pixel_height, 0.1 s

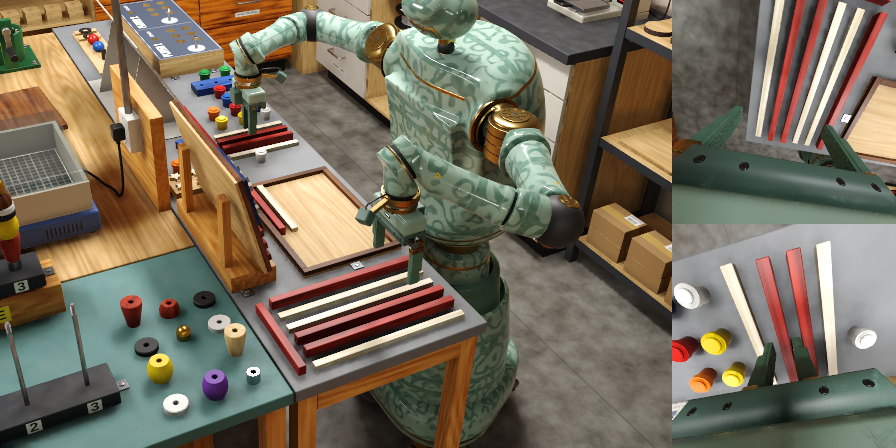R -190 1059 1946, 0 100 0, 47 0 -88, 25. L 140 944 1245, 1 100 1, -47 -1 88, 110. Base. Camera 1101, 2 57 82, 100 -3 0

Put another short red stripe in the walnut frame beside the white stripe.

R248127037 L395258157 B500500500
